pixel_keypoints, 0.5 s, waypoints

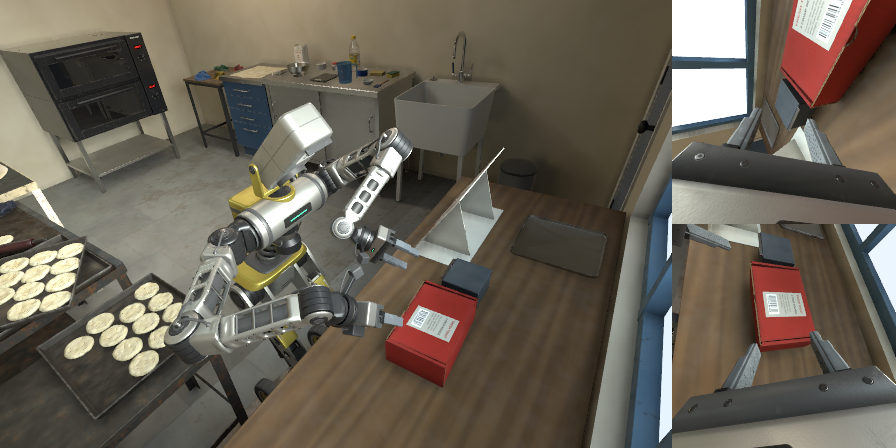R 108 219 836, 70 31 64, 70 -12 -70, 70. L 205 99 1041, 90 42 9, -34 57 75, 60. Base. Camera 865, -9 -81 -57

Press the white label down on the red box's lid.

done
